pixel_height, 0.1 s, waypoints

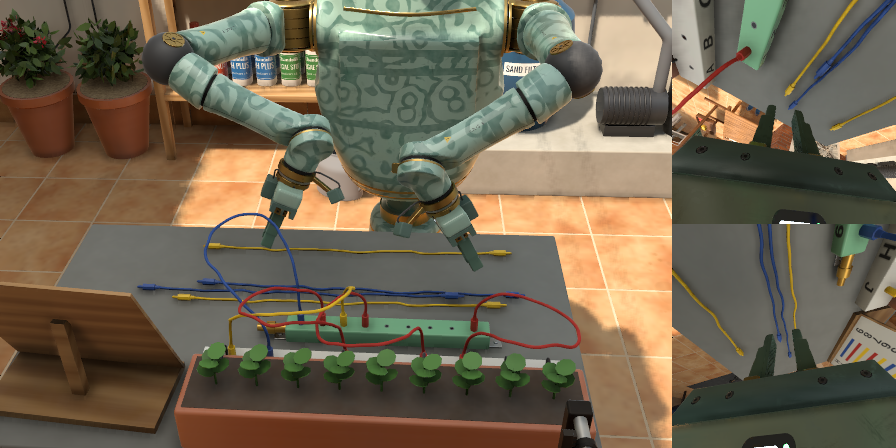R -155 875 1220, -42 89 -16, 1 -17 -99, 24. L 214 877 1137, 45 89 -8, -18 18 97, 24. Base. Camera 993, -2 57 82, 100 3 0

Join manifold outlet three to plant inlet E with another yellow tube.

R223253086510484530501 L470269089516518475500 B500500500
